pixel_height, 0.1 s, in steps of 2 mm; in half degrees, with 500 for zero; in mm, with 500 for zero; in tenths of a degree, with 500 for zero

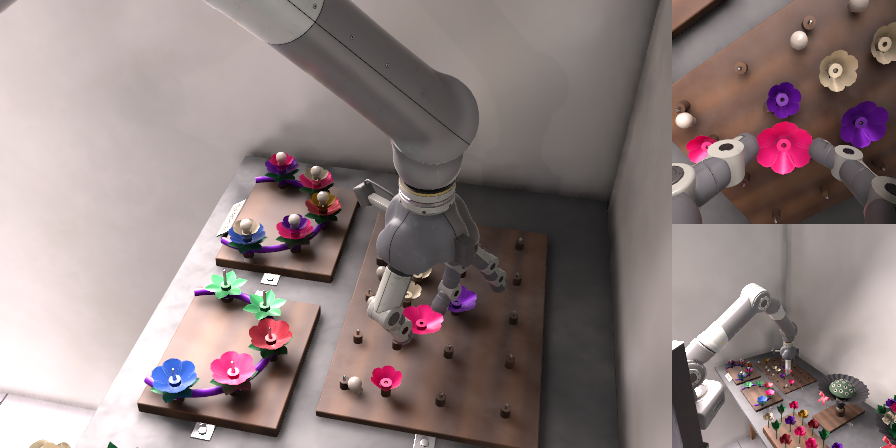R 102 691 720, 4 100 3, 73 -5 68, 43, tips 0 -34 176, 30 108 170, 0 32 178, -30 108 170. Base. Camera 1565, 0 61 79, 100 0 0

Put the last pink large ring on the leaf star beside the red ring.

R379302440500514501485t500506499i500500500m500490498r500492504 B500500500
